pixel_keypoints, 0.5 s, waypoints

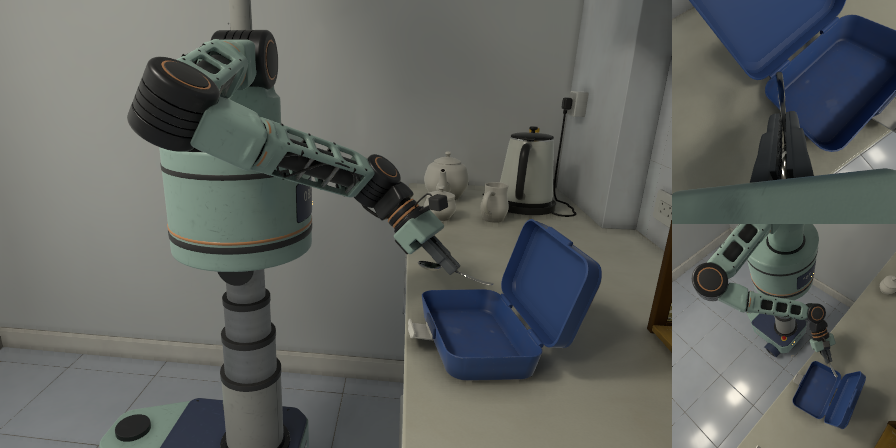R 218 91 870, 64 74 -21, -56 26 -79, 5. Camera 431, 0 -95 -32

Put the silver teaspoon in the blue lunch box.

R612511439645606386634608401
